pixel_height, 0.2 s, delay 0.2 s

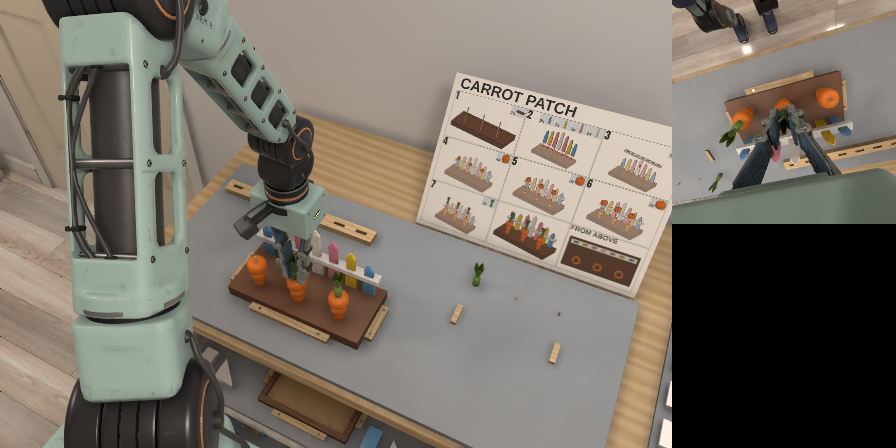R -91 791 632, -1 100 0, -88 -1 47, 15. Base. Camera 912, -2 73 68, 100 3 0

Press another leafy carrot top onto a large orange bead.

R294272111500500500486
